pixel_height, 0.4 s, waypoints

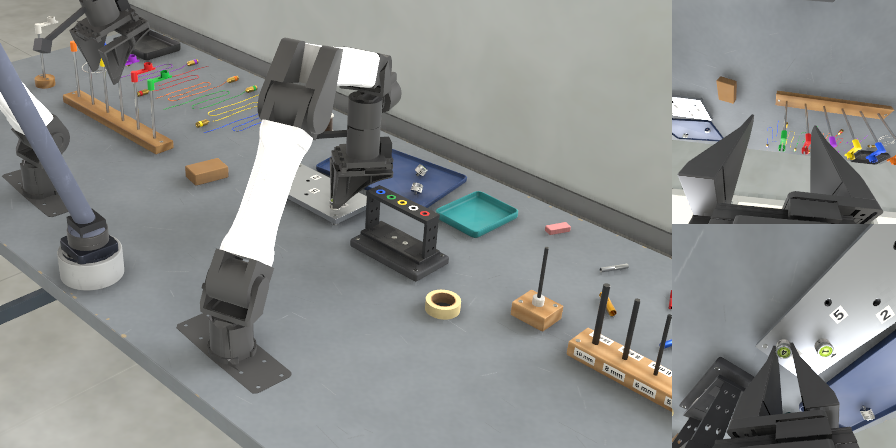R 22 850 1522, -1 100 0, -16 0 99, 19. L -407 696 1705, 25 95 20, -64 1 77, 75. Camera 885, 1 51 86, 100 -3 0

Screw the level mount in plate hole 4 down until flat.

R334199034500534499521 L103071189500500500500
